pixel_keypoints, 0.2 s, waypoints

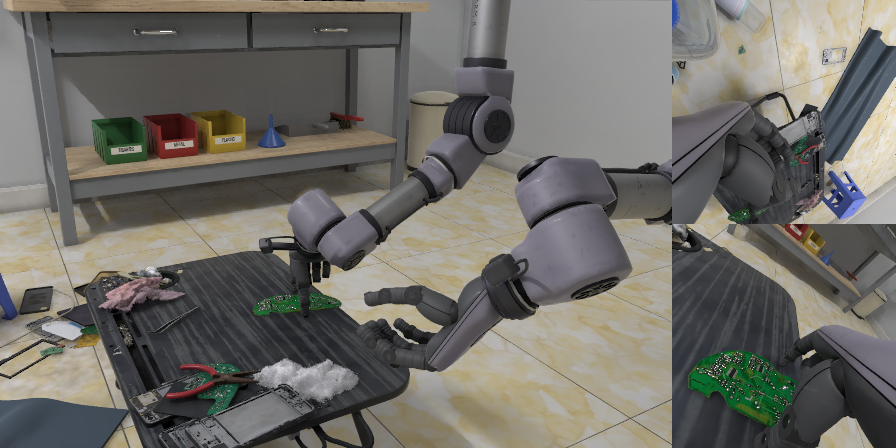R -61 134 1137, 0 93 37, -15 -36 92, 54, tips 15 0 125, 25 93 126, 5 44 74, -11 40 66, -27 37 60. L 42 100 673, -84 -17 51, 9 -98 -17, 19, tips 15 -30 124, 22 -64 125, 5 -64 125, -12 -64 122, -32 -65 109. Base. Camera 795, 1 -94 -34

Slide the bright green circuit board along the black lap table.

R464517502468620504464596496t500509500i499492500m500500499r500500500l500500500 L642679500539612500535657499t500500500i500500500m500501499r500500500l500500500 B500500500
